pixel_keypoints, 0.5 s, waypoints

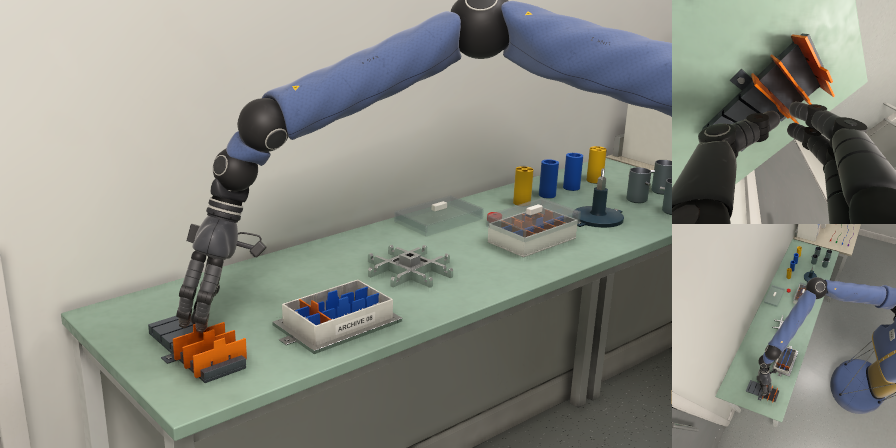R -241 160 1541, -26 96 5, -7 4 -100, 10, tips 0 -17 176, 15 16 178, -15 16 178. Base. Camera 794, -1 -93 -37

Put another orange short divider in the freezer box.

R378539501364635503359640499t500500500i500500500m500500500 B500500500
